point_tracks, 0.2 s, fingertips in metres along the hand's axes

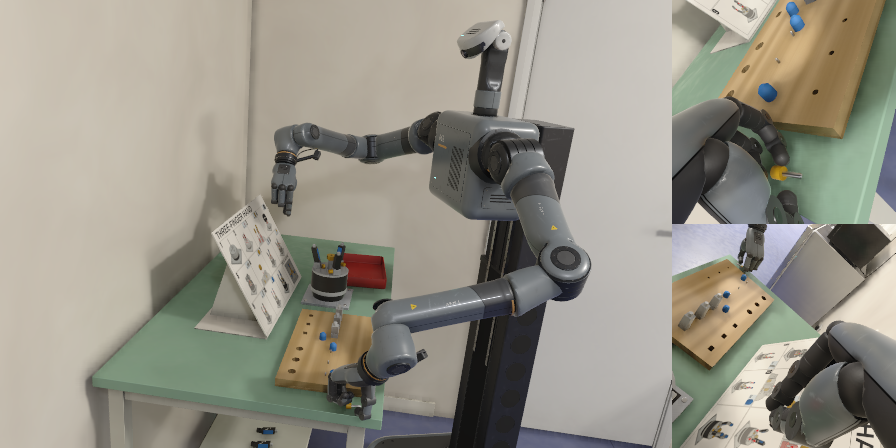R -143 -37 1551, -8 95 29, -5 29 -96, 0, tips 14 38 123, 24 48 124, 6 44 69, -13 41 61. L 30 383 1105, -9 95 28, 68 27 -69, 12, tips 17 -26 108, 26 -65 109, 6 -44 75, -13 -40 66. Base. Camera 679, 8 -95 -29
0: (287.4, 169.1, 1.516)
1: (285.7, 209.1, 1.560)
2: (284.8, 210.9, 1.541)
3 thumb: (0.014, 0.038, 0.123)
4 index: (0.024, 0.048, 0.124)
5 middle: (0.006, 0.044, 0.069)
6 ring: (-0.013, 0.041, 0.061)
10: (355.2, 357.8, 1.071)
11: (354.9, 413.3, 1.094)
12: (344.1, 405.5, 1.116)
13 thumb: (0.017, -0.026, 0.108)
14 index: (0.026, -0.065, 0.109)
15 middle: (0.006, -0.044, 0.075)
16 ring: (-0.013, -0.040, 0.066)
base: (0.000, 0.000, 0.000)

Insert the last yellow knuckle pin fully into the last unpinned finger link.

3 thumb: (0.016, 0.042, 0.122)
4 index: (0.024, 0.050, 0.124)
5 middle: (0.006, 0.044, 0.070)
6 ring: (-0.013, 0.041, 0.062)
10: (353.9, 357.5, 1.071)
11: (352.9, 413.0, 1.094)
12: (343.5, 405.3, 1.116)
13 thumb: (0.017, -0.027, 0.108)
15 middle: (0.006, -0.043, 0.075)
